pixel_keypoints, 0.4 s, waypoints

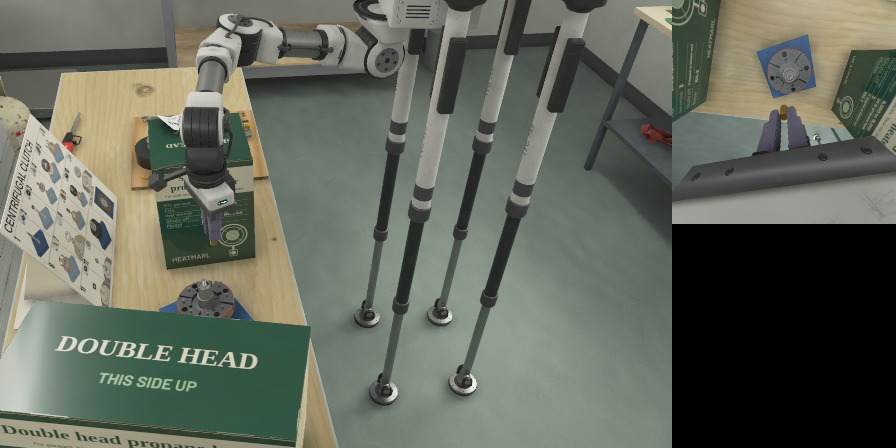R -229 13 1159, -6 76 64, -56 -56 61, 11. Base. Camera 1035, 6 -77 -64

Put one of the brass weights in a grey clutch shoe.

R374509532381584533376575527 B500500500
